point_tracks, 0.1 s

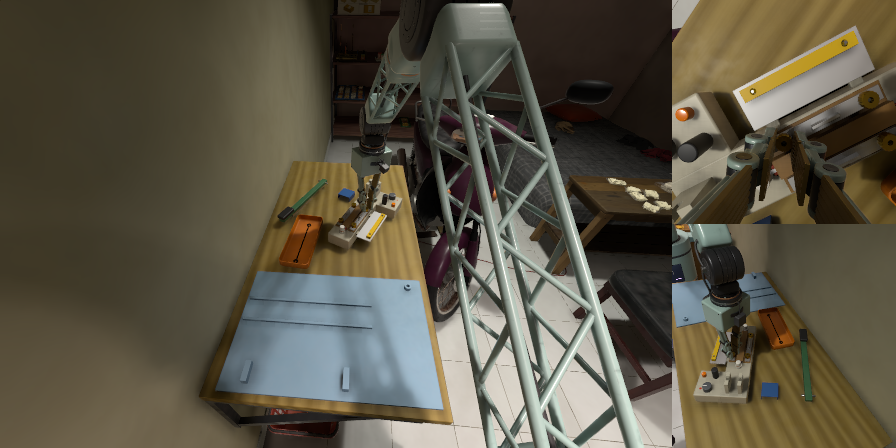R 123 -78 1072, 0 74 67, -91 28 -31, 19. Camera 760, 0 -74 -68
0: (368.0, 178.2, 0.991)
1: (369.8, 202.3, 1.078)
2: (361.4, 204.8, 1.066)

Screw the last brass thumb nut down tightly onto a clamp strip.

0: (368.0, 178.2, 0.991)
1: (370.9, 202.0, 1.079)
2: (360.2, 205.2, 1.064)
